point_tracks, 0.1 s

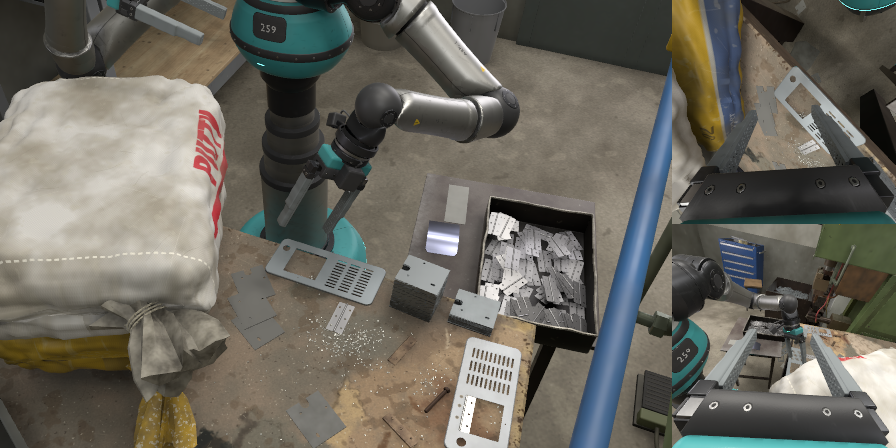R -191 -297 971, 91 41 6, -24 64 -73, 80. L -47 -3 1076, -48 75 46, 79 13 60, 80. Camera 859, 2 -70 -71
0: (130.6, -12.8, 0.964)
1: (218.4, 8.6, 1.007)
2: (192.2, 36.8, 0.935)
10: (341.9, 163.1, 1.022)
11: (330.6, 225.0, 1.107)
12: (281.0, 216.7, 1.046)

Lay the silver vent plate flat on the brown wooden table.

0: (130.5, -12.8, 0.964)
1: (218.4, 8.5, 1.007)
2: (192.2, 36.7, 0.935)
10: (330.4, 164.9, 1.025)
11: (327.3, 229.3, 1.106)
12: (273.2, 219.1, 1.060)
